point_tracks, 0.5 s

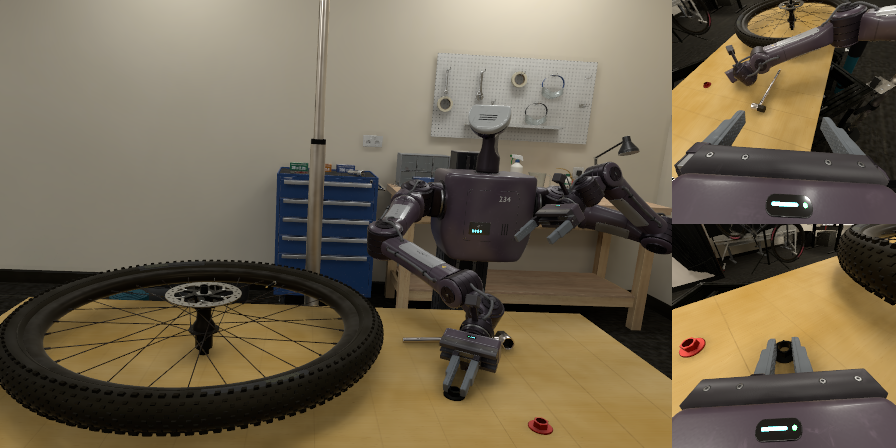R 223 301 965, -46 53 -71, -88 -14 46, 21. L 511 34 1333, -77 58 -27, -35 -2 94, 110. Camera 491, 5 -98 -20
0: (472.5, 340.4, 1.051)
1: (466.0, 388.1, 0.956)
2: (444.0, 381.7, 0.975)
10: (564.6, 209.7, 1.366)
11: (517.1, 235.4, 1.394)
12: (553.0, 237.5, 1.272)

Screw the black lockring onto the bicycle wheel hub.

0: (472.7, 328.6, 1.047)
1: (460.5, 373.8, 0.957)
2: (449.8, 370.8, 0.966)
10: (564.5, 209.7, 1.366)
11: (517.1, 235.4, 1.394)
12: (552.9, 237.5, 1.272)
